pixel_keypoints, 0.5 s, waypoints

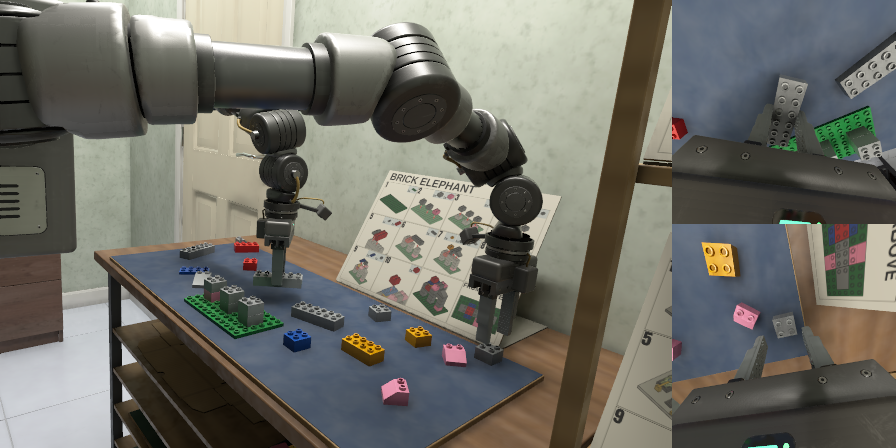R 248 167 725, -8 98 20, 77 -6 64, 50. L -116 103 926, -7 98 20, 0 20 -98, 31. Base. Camera 1127, 8 -98 -19

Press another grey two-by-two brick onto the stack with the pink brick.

R668547499 L418469384410569405419566370 B500500500
